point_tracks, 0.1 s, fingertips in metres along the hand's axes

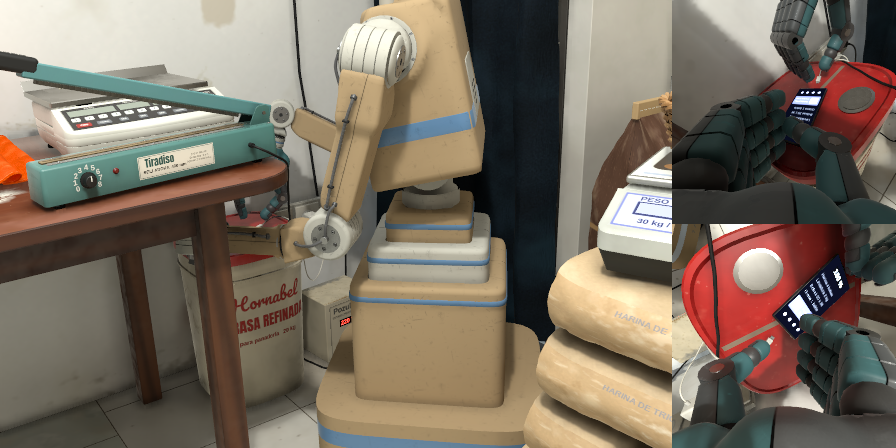R -221 -43 2019, -29 93 22, -93 -21 -31, 41, tips 0 -35 181, 43 32 184, 14 32 184, -14 32 184, -43 32 184. L -309 18 1880, 0 -4 100, 94 35 1, 0, tips 0 10 179, 43 -8 184, 14 -8 184, -14 -8 184, -43 -8 184. Camera 1120, -5 -94 -33
0: (265.0, 165.0, 1.992)
1: (263.8, 209.7, 2.028)
2: (242.1, 204.7, 2.009)
3 thumb: (0.000, -0.035, 0.181)
4 index: (0.043, 0.032, 0.184)
5 middle: (0.014, 0.032, 0.184)
6 ring: (-0.014, 0.032, 0.184)
7 little: (-0.043, 0.032, 0.184)
10: (203.3, 232.8, 1.761)
11: (215.5, 231.7, 1.881)
12: (208.0, 228.9, 1.880)
13 thumb: (0.000, 0.010, 0.179)
14 index: (0.043, -0.008, 0.184)
15 middle: (0.014, -0.008, 0.184)
16 ring: (-0.014, -0.008, 0.184)
17 little: (-0.043, -0.008, 0.184)

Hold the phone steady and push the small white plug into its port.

0: (264.2, 164.4, 1.998)
1: (263.8, 209.4, 2.034)
2: (240.6, 204.6, 2.003)
3 thumb: (0.000, -0.038, 0.181)
4 index: (0.043, 0.035, 0.184)
5 middle: (0.014, 0.035, 0.184)
6 ring: (-0.014, 0.035, 0.184)
7 little: (-0.043, 0.035, 0.184)
10: (203.2, 233.0, 1.760)
11: (215.4, 231.8, 1.880)
12: (207.9, 229.1, 1.880)
13 thumb: (0.000, 0.011, 0.180)
15 middle: (0.014, -0.009, 0.184)
16 ring: (-0.014, -0.009, 0.184)
